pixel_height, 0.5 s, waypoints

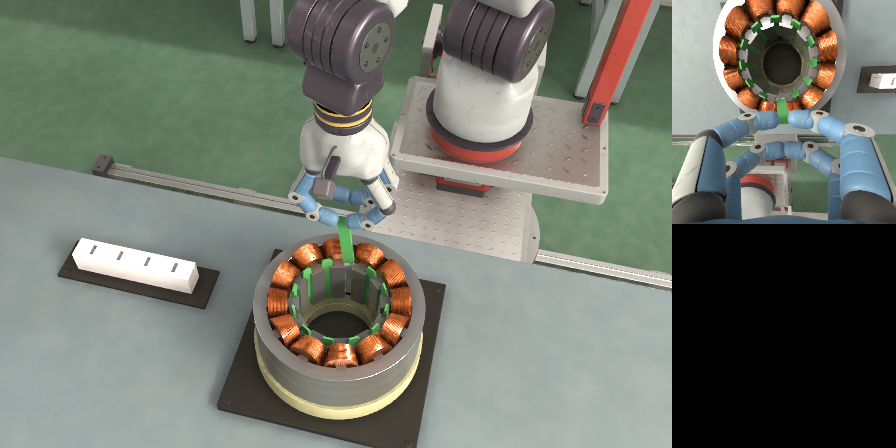R 21 667 536, 4 100 -5, -97 5 25, 8, tips 19 -12 131, 18 12 132, -18 6 129, -18 -6 129. Base. Camera 856, 1 79 61, 100 -1 0

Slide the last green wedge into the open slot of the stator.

R346216184500500500492t500507496i500487493m500491495r500509495 B500500500
